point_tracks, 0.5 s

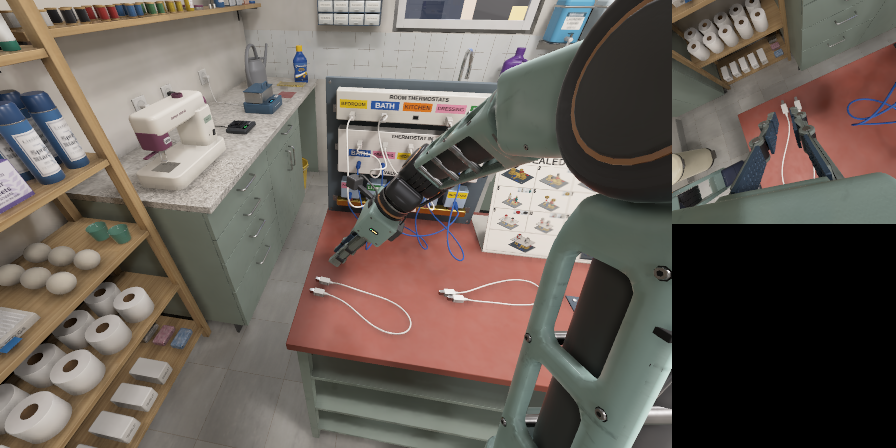R 10 67 650, -49 54 68, 33 -60 72, 23. Base. Camera 637, 0 -77 -64
0: (369.2, 224.0, 0.568)
1: (336.1, 259.0, 0.634)
2: (342.2, 246.2, 0.665)
base: (0.000, 0.000, 0.000)

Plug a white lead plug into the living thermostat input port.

0: (351.1, 253.7, 0.640)
1: (323.3, 283.6, 0.703)
2: (328.4, 270.8, 0.735)
